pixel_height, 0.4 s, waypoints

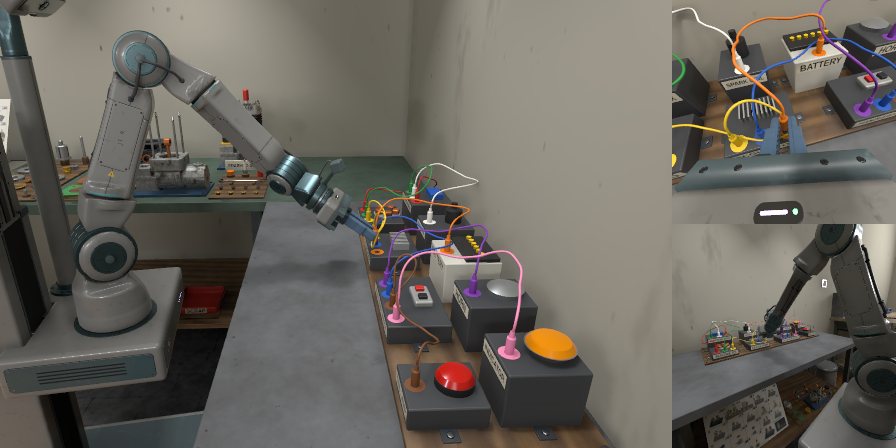R 76 402 949, 82 55 -14, -17 0 -99, 10. Camera 495, 0 37 93, 100 0 0

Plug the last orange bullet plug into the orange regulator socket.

R364236081499500496490
